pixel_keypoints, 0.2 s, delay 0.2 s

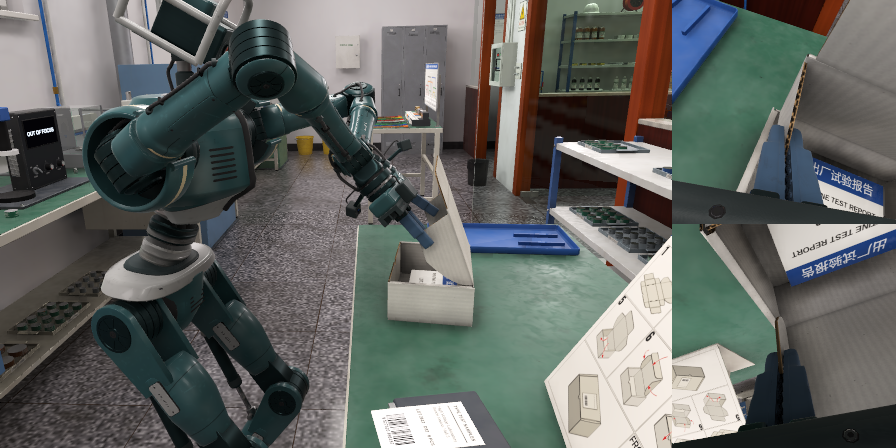R 170 30 954, 66 75 4, 33 -33 88, 2. L 215 -32 1142, 83 55 10, -4 24 -97, 2. Base. Camera 478, -2 -96 -30

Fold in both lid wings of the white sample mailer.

R527491517578547511580542506 L537465525586495516585493510 B500500500
